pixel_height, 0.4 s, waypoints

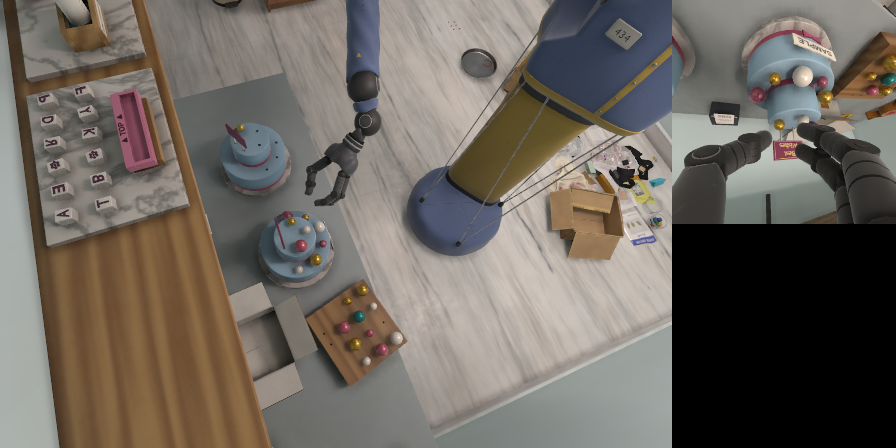R 13 1001 443, -53 59 -61, 67 -14 -73, 30, tips 0 -27 176, 15 25 178, -15 26 178. Base. Camera 1262, 7 94 33, 100 -7 0

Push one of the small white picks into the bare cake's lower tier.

R336239198503512500501t500500500i500500500m500501500 B500500500
